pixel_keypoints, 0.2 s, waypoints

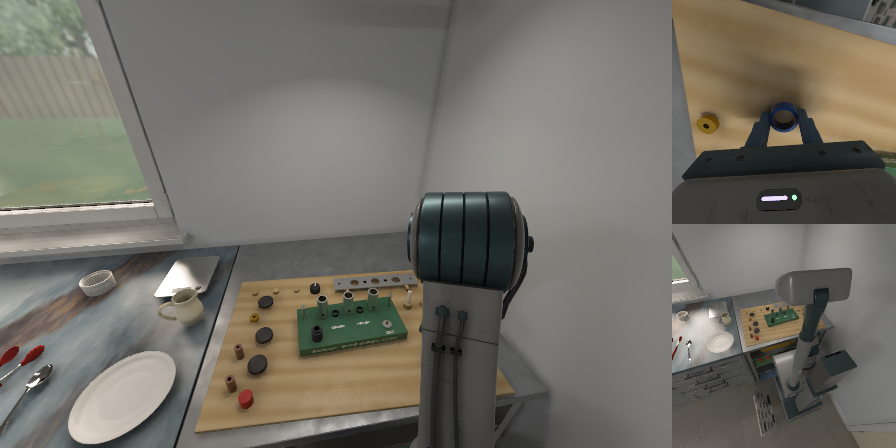R 268 331 669, 0 88 48, -91 20 -35, 39. Base. Camera 1539, 0 -88 -48

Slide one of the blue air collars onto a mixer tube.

R607626485605670484591680489 B500500500
